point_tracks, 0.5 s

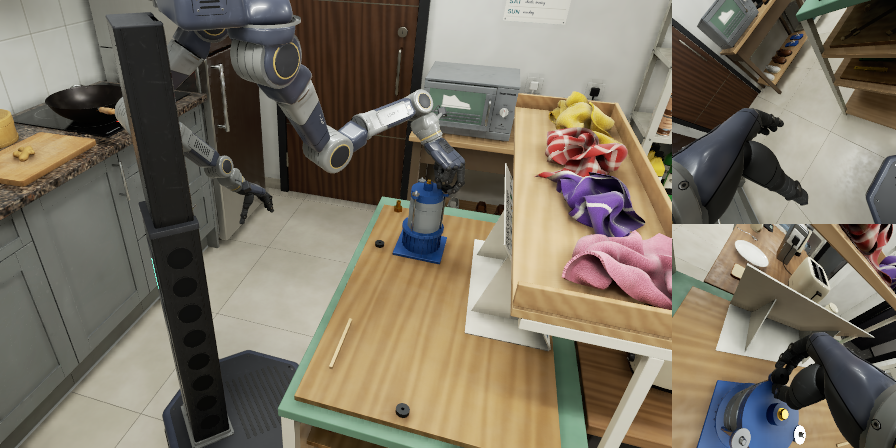R 303 -102 1352, -2 84 54, 77 35 -53, 19, tips 14 29 124, 24 64 125, 6 63 125, -9 40 57, -21 40 52. L -266 -32 1658, -2 85 53, -72 36 -60, 96, tips 15 12 123, 21 -106 124, 4 -106 125, -13 -107 122, -28 -104 102. Base. Camera 1655, 2 -85 -53
0: (451.9, 145.2, 1.288)
1: (439.1, 183.6, 1.362)
2: (451.8, 188.0, 1.342)
3: (0.014, 0.029, 0.124)
4: (0.024, 0.064, 0.125)
5: (0.006, 0.063, 0.125)
6: (-0.009, 0.040, 0.057)
7: (-0.021, 0.040, 0.052)
10: (253.3, 181.7, 1.594)
11: (241.5, 219.6, 1.623)
12: (269.5, 207.7, 1.692)
13: (0.015, 0.012, 0.123)
14: (0.021, -0.106, 0.124)
15: (0.004, -0.106, 0.125)
16: (-0.013, -0.107, 0.122)
17: (-0.028, -0.104, 0.102)
base: (0.000, 0.000, 0.000)

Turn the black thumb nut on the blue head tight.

0: (452.0, 144.6, 1.288)
1: (440.1, 182.8, 1.364)
2: (451.6, 187.9, 1.340)
3: (0.014, 0.028, 0.124)
4: (0.024, 0.065, 0.125)
5: (0.006, 0.064, 0.125)
6: (-0.010, 0.040, 0.058)
7: (-0.022, 0.040, 0.052)
10: (253.4, 181.7, 1.595)
11: (241.6, 219.6, 1.623)
12: (269.7, 207.6, 1.693)
